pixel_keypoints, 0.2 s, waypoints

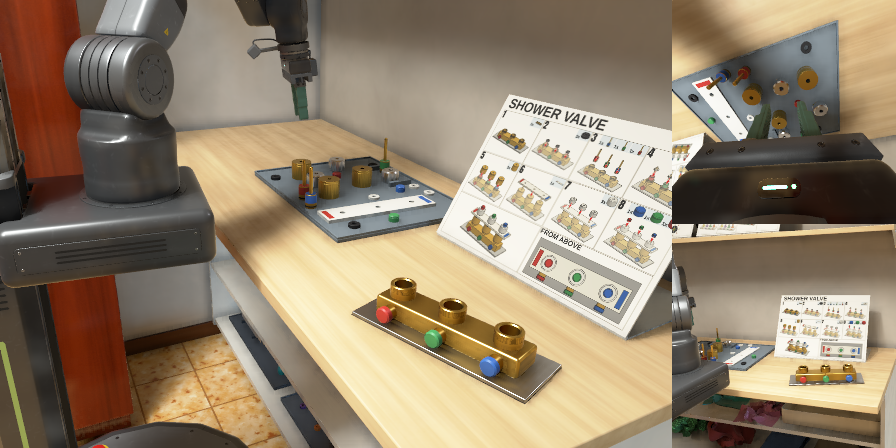R -79 -255 1328, 10 91 40, -26 -37 89, 38. Base. Camera 1258, 2 -92 -38

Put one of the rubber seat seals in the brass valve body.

R451276524455358522453350522 B500500500
